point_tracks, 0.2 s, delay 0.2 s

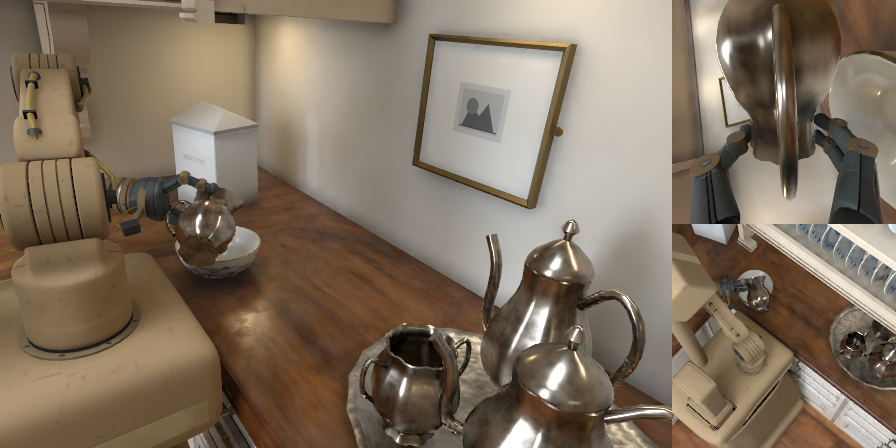R -210 -30 757, 99 13 2, -11 79 60, 58, tips 0 -37 122, 10 36 123, -10 33 123. Camera 1341, 6 -91 -41
0: (137.3, 196.0, 0.755)
1: (208.0, 185.5, 0.734)
2: (210.5, 223.6, 0.780)
3: (0.000, -0.037, 0.122)
4: (0.010, 0.036, 0.123)
5: (-0.010, 0.033, 0.123)

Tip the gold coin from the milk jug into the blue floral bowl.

0: (136.4, 196.6, 0.756)
1: (207.7, 189.5, 0.741)
2: (209.1, 221.2, 0.776)
3: (0.000, -0.010, 0.116)
4: (0.010, 0.014, 0.119)
5: (-0.010, 0.011, 0.119)
